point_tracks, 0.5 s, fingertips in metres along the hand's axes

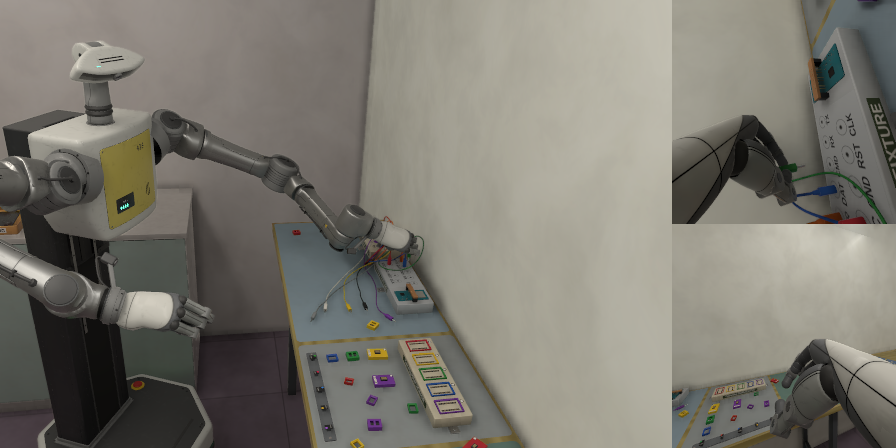R -253 184 1037, 53 43 73, 83 -11 -54, 8, tips 17 33 122, 19 68 124, 7 46 80, -11 44 71. L 232 86 1718, 50 31 81, -80 -19 57, 0, tips 18 -40 122, 19 -60 123, 7 -49 68, -11 -47 60. Base. Camera 901, 5 -90 -42
0: (151.2, 299.5, 0.950)
1: (195.3, 320.8, 1.045)
2: (205.8, 320.6, 1.029)
3 thumb: (0.017, 0.033, 0.122)
4 index: (0.019, 0.068, 0.124)
5 middle: (0.007, 0.046, 0.080)
6 ring: (-0.011, 0.044, 0.071)
10: (393.1, 239.7, 1.621)
11: (406.4, 249.9, 1.724)
12: (412.0, 251.3, 1.712)
13 thumb: (0.018, -0.040, 0.122)
14 index: (0.019, -0.060, 0.123)
15 middle: (0.007, -0.049, 0.068)
16 ring: (-0.011, -0.047, 0.060)
base: (0.000, 0.000, 0.000)

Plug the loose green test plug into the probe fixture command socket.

0: (150.7, 299.6, 0.950)
1: (195.0, 320.8, 1.044)
2: (205.4, 320.6, 1.029)
3 thumb: (0.017, 0.033, 0.123)
5 middle: (0.007, 0.047, 0.080)
10: (392.2, 249.9, 1.636)
11: (405.8, 259.2, 1.739)
12: (411.4, 260.6, 1.727)
13 thumb: (0.017, -0.053, 0.117)
14 index: (0.022, -0.048, 0.116)
15 middle: (0.007, -0.049, 0.067)
16 ring: (-0.011, -0.047, 0.059)
